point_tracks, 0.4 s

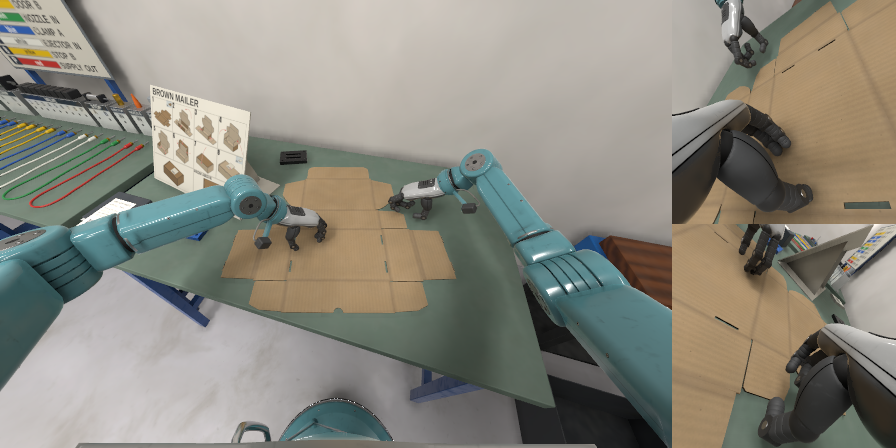R 204 -27 661, -10 63 77, -93 -33 15, 22, tips 17 21 106, 17 73 107, 6 44 75. L -76 48 604, 0 66 75, -89 35 -30, 50, tips 16 -14 124, 21 -79 125, 4 -79 125. Base. Head 0 49. Camera 1302, 0 -66 -75
0: (420.2, 182.8, 0.568)
1: (411.2, 216.3, 0.657)
2: (397.4, 211.7, 0.664)
3: (0.017, 0.021, 0.106)
4: (0.017, 0.073, 0.107)
5: (0.006, 0.044, 0.075)
10: (301.6, 209.7, 0.514)
11: (294.5, 245.8, 0.594)
12: (318.5, 236.1, 0.615)
13: (0.016, -0.014, 0.124)
14: (0.021, -0.079, 0.125)
15: (0.004, -0.079, 0.125)
base: (0.000, 0.000, 0.000)
head: (0.002, 0.849)

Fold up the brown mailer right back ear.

0: (418.2, 184.6, 0.574)
1: (409.6, 217.6, 0.664)
2: (395.9, 213.0, 0.670)
3: (0.016, 0.021, 0.106)
4: (0.016, 0.073, 0.107)
10: (301.2, 213.1, 0.521)
11: (294.0, 248.5, 0.601)
12: (318.0, 238.8, 0.622)
13: (0.015, -0.015, 0.125)
15: (0.004, -0.080, 0.126)
